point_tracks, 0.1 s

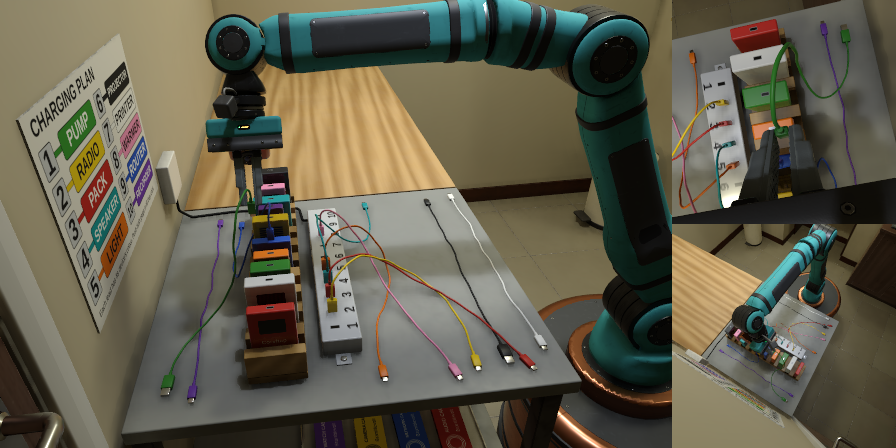R -132 -41 806, 6 99 13, -99 8 -10, 11. Base. Camera 1399, -4 -85 -53
0: (243.1, 118.2, 0.790)
1: (259.9, 196.0, 0.807)
2: (239.8, 197.4, 0.805)
base: (0.000, 0.000, 0.000)

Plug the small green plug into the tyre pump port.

0: (257.3, 145.1, 0.801)
1: (270.4, 221.8, 0.795)
2: (257.3, 223.0, 0.793)
